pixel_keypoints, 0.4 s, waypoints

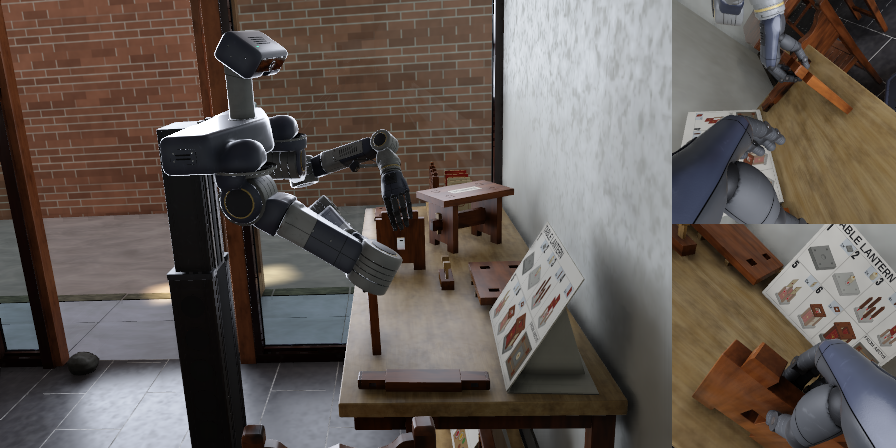R 92 159 1650, 6 96 28, 99 -8 6, 17, tips 16 30 124, 21 62 125, 4 61 125, -13 59 122, -28 59 109. L 175 -9 1855, 28 93 24, 11 -28 95, 92, tips 15 6 124, 21 -100 125, 4 -101 125, -12 -101 122, -28 -100 104. Base. Camera 1565, -6 -96 -28

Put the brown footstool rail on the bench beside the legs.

R533515496531583496539581496t501519494i500490497m500495498r501495498l500500500 L549441492561492490560508494t500500500i500500500r500500500 B500500500
